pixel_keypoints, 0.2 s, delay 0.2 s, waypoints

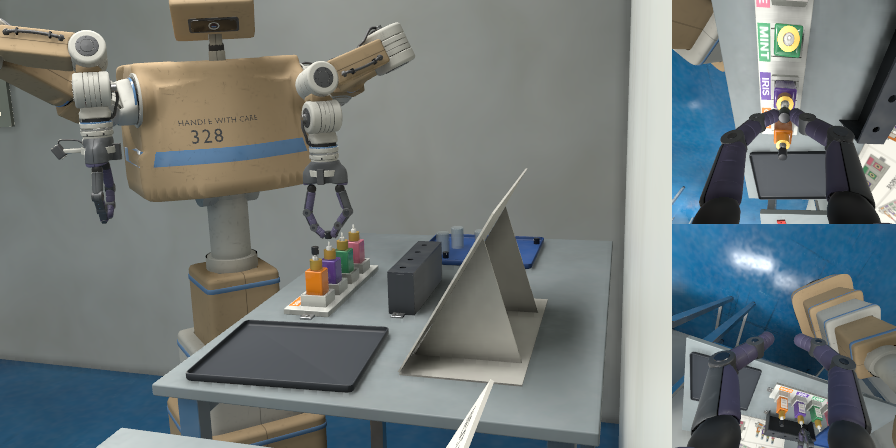R -443 -21 1534, 5 97 22, -4 -21 98, 23, tips 0 -20 146, 0 20 146. L -17 14 1644, 5 98 21, 97 1 -26, 9, tips 0 13 146, 0 -12 147. Base. Camera 1357, -5 -98 -21

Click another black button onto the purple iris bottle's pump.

R264389500269485502273479498i500500500 L488429501496515502486515500t500485492i500525488 B500500499
